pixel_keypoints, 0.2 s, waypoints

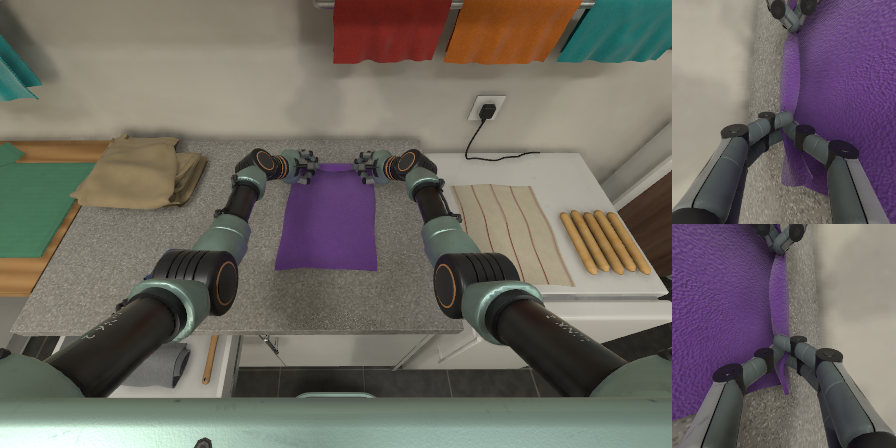R 70 -170 883, -48 -19 86, 0 -98 -22, 0, tips 0 -8 146, 12 -3 145, -12 4 147. L -68 -171 883, 49 -19 85, 0 98 22, 0, tips 0 8 144, 12 1 144, -12 -6 146. Base. Head 0 56. Camera 829, 0 -55 -83

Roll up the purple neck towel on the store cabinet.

R548417499523422500523411501t500517491i500491496m500485493 L451416499476421500476410501t500489495i500505497m500511495
